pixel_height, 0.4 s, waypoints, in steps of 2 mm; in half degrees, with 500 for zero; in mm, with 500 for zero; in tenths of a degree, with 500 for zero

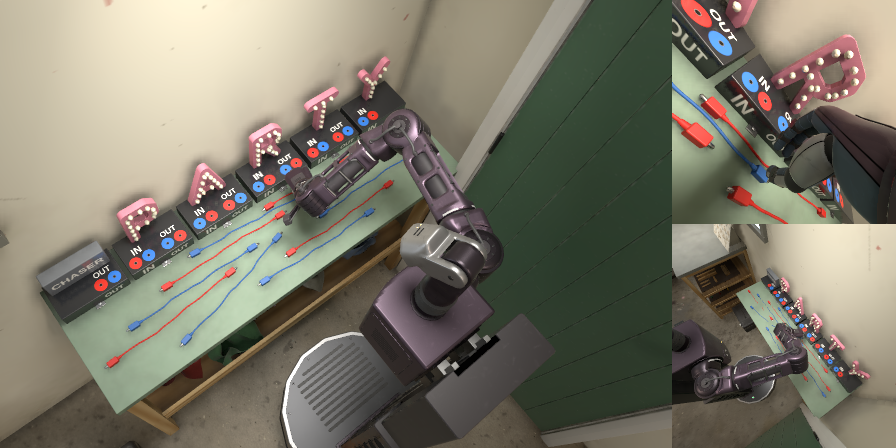R 54 1367 724, 22 95 22, -55 -7 83, 18, tips 13 24 104, 20 54 105, 5 55 105, -9 33 55, -18 33 50. Base. Camera 2285, 10 90 42, 99 -11 0

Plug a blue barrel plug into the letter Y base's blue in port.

R298187456503501498503t499498500i501502501m500501501r500500500l500501500
